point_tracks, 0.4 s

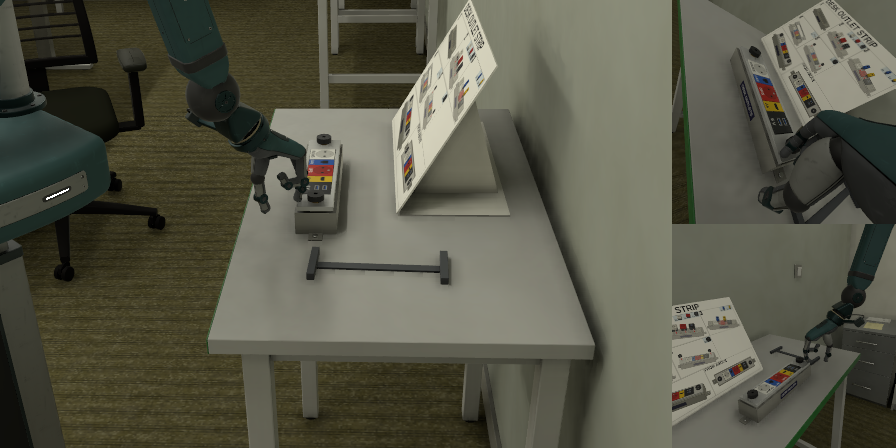R -86 -40 1358, 2 88 48, 81 -30 50, 29, tips 15 15 124, 15 75 125, 6 43 74. Base. Camera 1536, -2 -88 -48
0: (277.7, 128.4, 1.300)
1: (268.5, 202.4, 1.346)
2: (294.5, 193.7, 1.371)
3: (0.015, 0.015, 0.124)
4: (0.015, 0.075, 0.125)
5: (0.006, 0.043, 0.074)
base: (0.000, 0.000, 0.000)

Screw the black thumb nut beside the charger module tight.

0: (296.9, 124.0, 1.315)
1: (286.6, 197.5, 1.359)
2: (312.9, 189.0, 1.385)
4: (0.015, 0.078, 0.126)
base: (0.000, 0.000, 0.001)
